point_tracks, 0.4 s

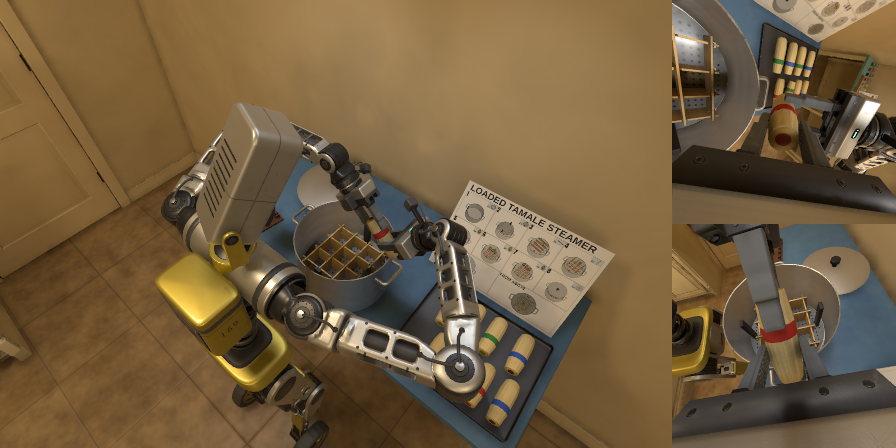R 136 43 1029, -52 9 85, 66 -59 47, 41. L 106 5 1023, 54 81 24, 52 -10 -85, 40. Base. Camera 1109, -2 -64 -77
0: (419.0, 236.4, 0.927)
1: (379.9, 246.5, 1.014)
2: (393.7, 232.4, 1.043)
10: (351.3, 186.6, 0.995)
11: (382.9, 223.7, 0.998)
12: (368.9, 225.8, 1.049)
base: (0.000, 0.000, 0.000)

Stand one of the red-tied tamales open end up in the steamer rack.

0: (419.1, 236.4, 0.927)
1: (380.4, 246.1, 1.015)
2: (393.4, 232.8, 1.042)
10: (351.1, 186.5, 0.994)
11: (382.1, 223.6, 1.000)
12: (369.5, 225.5, 1.046)
